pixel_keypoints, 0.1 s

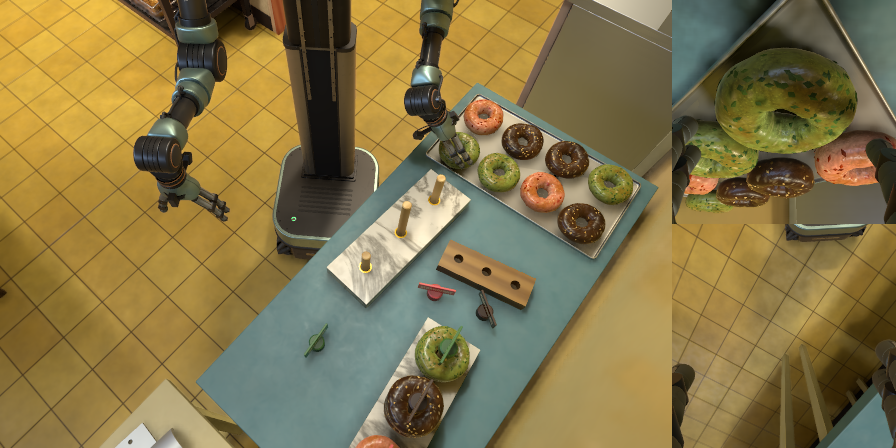R -338 -33 1146, 3 43 90, 99 8 -7, 126, tips 0 -75 146, 12 74 147, -12 74 147. L 343 -231 1349, 57 29 77, -13 -89 43, 123, tips 0 70 147, 12 -70 148, -12 -70 148. Base. Camera 1190, -3 -44 -90

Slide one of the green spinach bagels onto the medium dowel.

R342440500 L605355517615350517628415515t500503499i500498499m500498499 B500500500
